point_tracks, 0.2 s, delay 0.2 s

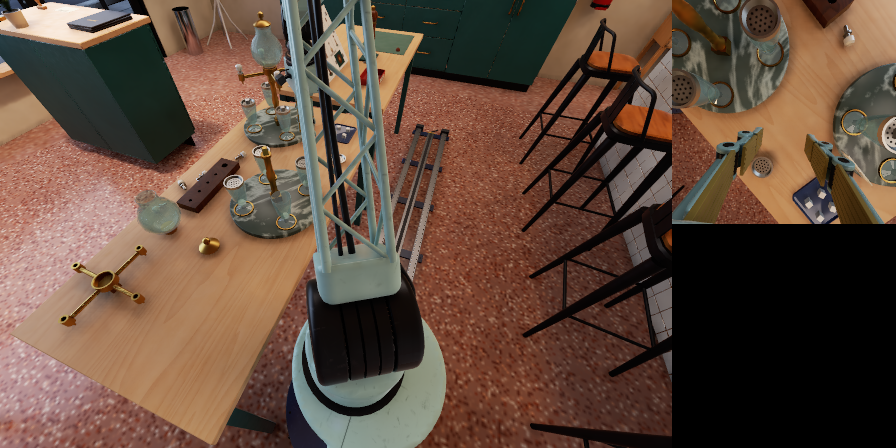R -110 -342 1028, -1 64 77, -38 -72 59, 76. Base. Camera 727, 0 -62 -78
0: (302.9, 98.9, 0.935)
1: (309.6, 137.7, 1.000)
2: (301.4, 124.1, 1.056)
base: (0.000, 0.000, 0.000)

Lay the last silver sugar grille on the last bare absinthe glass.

0: (330.1, 112.7, 0.974)
1: (335.3, 149.1, 1.039)
2: (326.1, 135.2, 1.095)
